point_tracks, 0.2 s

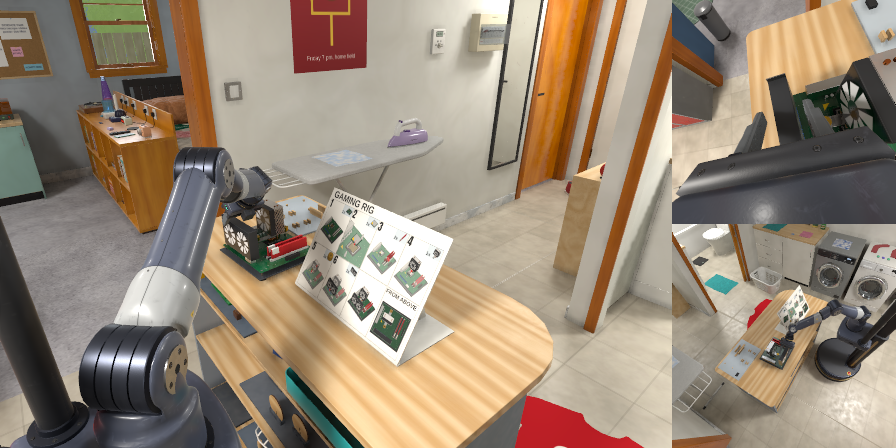R -315 -16 1311, -45 43 79, 76 -28 58, 55. Base. Camera 666, -2 -91 -42
0: (244.6, 199.5, 1.217)
1: (222.9, 221.0, 1.289)
2: (244.6, 214.5, 1.333)
base: (0.000, 0.000, 0.000)

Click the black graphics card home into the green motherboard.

0: (242.7, 189.6, 1.196)
1: (220.6, 212.1, 1.269)
2: (243.0, 205.7, 1.313)
